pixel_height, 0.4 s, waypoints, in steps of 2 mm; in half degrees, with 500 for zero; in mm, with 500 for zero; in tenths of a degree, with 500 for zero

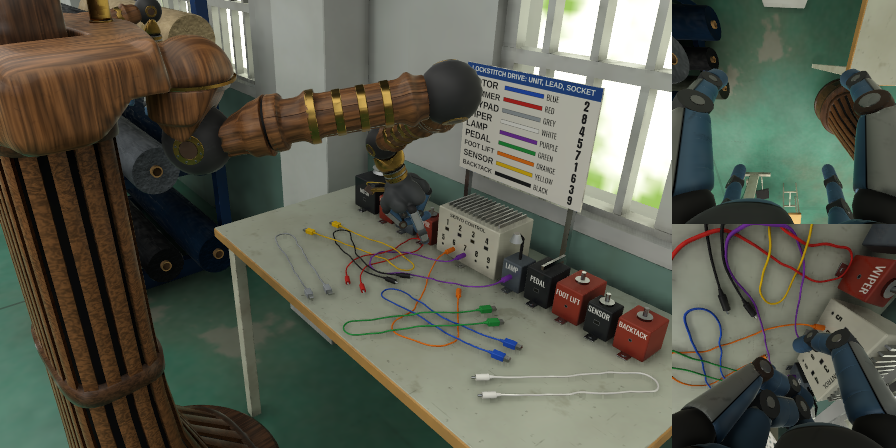R 213 711 1339, 39 92 5, 91 -39 11, 0, tips 0 33 126, 31 0 175, 0 -29 67, -31 0 175. L -581 478 1861, 0 100 0, 99 0 -14, 195, tips 0 110 179, 110 0 179, 0 -110 179, -110 0 179. Base. Camera 1640, -1 45 89, 100 2 0

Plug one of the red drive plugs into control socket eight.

R401241454499538497500t500502496i502500502m501519468r499500501 L161100581 B500500500
